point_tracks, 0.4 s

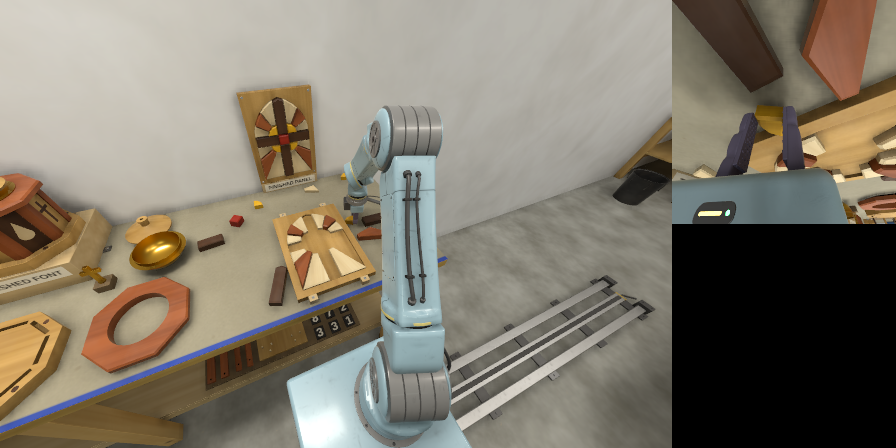R 69 -16 842, 0 71 70, 6 70 -71, 31. Base. Head -22 45. Camera 1456, 0 -71 -71
0: (356.3, 191.8, 0.757)
1: (353.2, 213.8, 0.860)
2: (354.9, 223.5, 0.824)
base: (0.000, 0.000, 0.000)
head: (-0.391, 0.783)

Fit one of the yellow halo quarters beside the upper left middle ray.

0: (353.3, 183.3, 0.726)
1: (350.1, 207.6, 0.828)
2: (352.3, 216.7, 0.794)
